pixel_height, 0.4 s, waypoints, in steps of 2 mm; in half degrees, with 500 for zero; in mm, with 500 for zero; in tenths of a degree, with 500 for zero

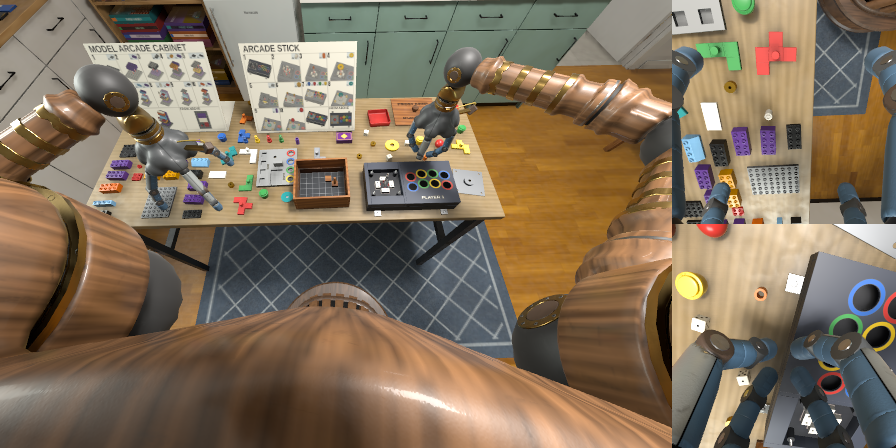R 313 624 572, 1 100 0, -50 0 -86, 27, tips 0 -23 178, 23 0 179, 0 23 179, -23 0 178. L -410 552 385, 0 100 0, 69 0 -72, 195, tips 0 110 179, 110 0 179, 0 -110 179, -110 0 179. Base. Camera 1521, 0 91 41, 100 0 0

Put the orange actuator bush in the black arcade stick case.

R430146434501527501501t500500500i500500500m500500500r500500500 L196182485500500500500 B500500500
